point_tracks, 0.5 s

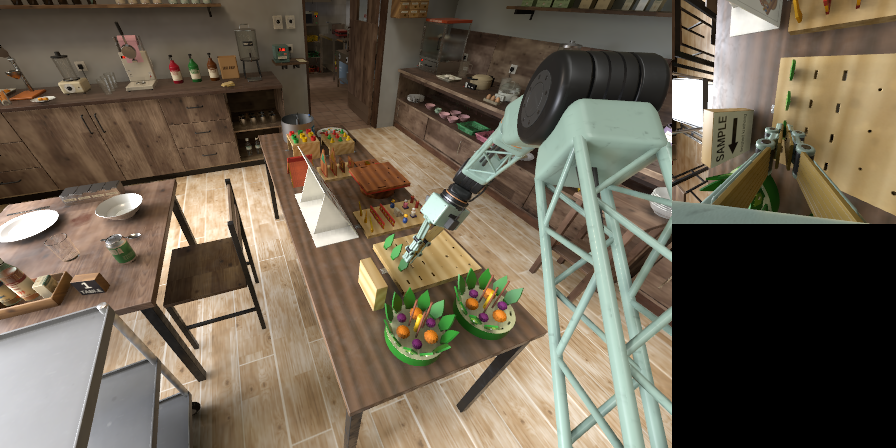R 268 116 990, -45 78 45, 83 17 53, 5. Base. Camera 788, 0 -77 -64
0: (428.9, 229.5, 0.937)
1: (406.7, 254.6, 0.984)
2: (411.4, 255.4, 0.997)
base: (0.000, 0.000, 0.000)

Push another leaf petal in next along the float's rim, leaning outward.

0: (437.6, 218.7, 0.904)
1: (414.0, 244.7, 0.953)
2: (419.1, 245.8, 0.966)
